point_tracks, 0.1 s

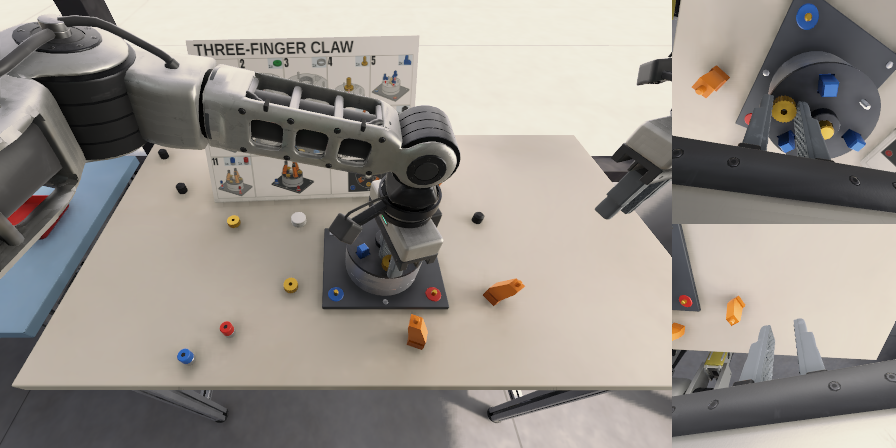R 366 -24 396, 0 62 79, 96 -23 18, 22. L 82 55 458, 0 62 79, -27 -76 59, 24. Base. Head 0 52. Camera 488, 0 -62 -78
0: (706.0, 123.2, 0.301)
1: (604.7, 207.8, 0.392)
2: (630.3, 200.7, 0.400)
10: (404.1, 207.3, 0.364)
11: (384.3, 248.2, 0.471)
12: (395.4, 272.4, 0.445)
base: (0.000, 0.000, 0.000)
head: (-0.001, 0.902)

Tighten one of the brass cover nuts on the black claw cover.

0: (705.9, 123.4, 0.302)
1: (604.8, 207.9, 0.392)
2: (630.4, 200.8, 0.400)
10: (404.1, 207.1, 0.364)
11: (387.3, 254.4, 0.464)
12: (392.1, 265.5, 0.452)
